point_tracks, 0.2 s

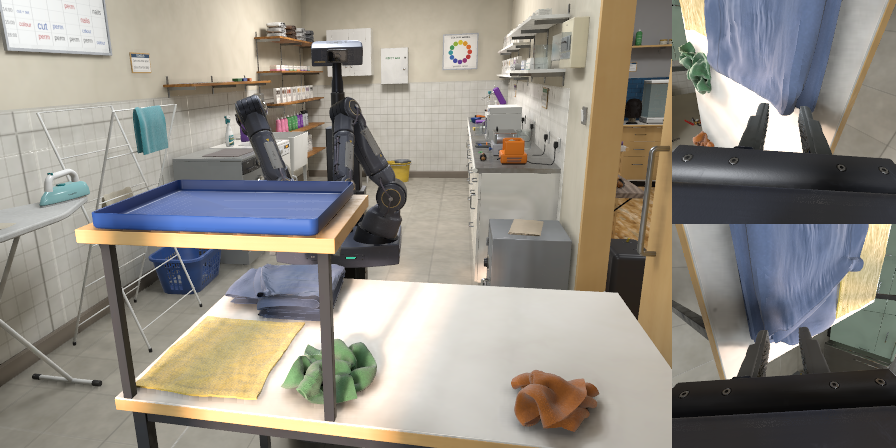R -202 78 1684, -10 87 -49, -13 -49 -86, 32. L 0 78 1649, -10 87 -49, 13 50 86, 32. Base. Camera 1415, -3 -96 -27
0: (276.5, 215.0, 1.742)
1: (272.6, 251.5, 1.706)
2: (268.8, 244.1, 1.662)
10: (338.6, 214.8, 1.708)
11: (336.1, 252.0, 1.671)
12: (333.9, 244.3, 1.627)
base: (0.000, 0.000, 0.000)

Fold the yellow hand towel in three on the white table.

0: (275.1, 207.3, 1.729)
1: (272.1, 244.6, 1.702)
2: (267.9, 238.1, 1.656)
10: (337.8, 207.1, 1.693)
11: (335.8, 245.3, 1.666)
12: (333.3, 238.7, 1.620)
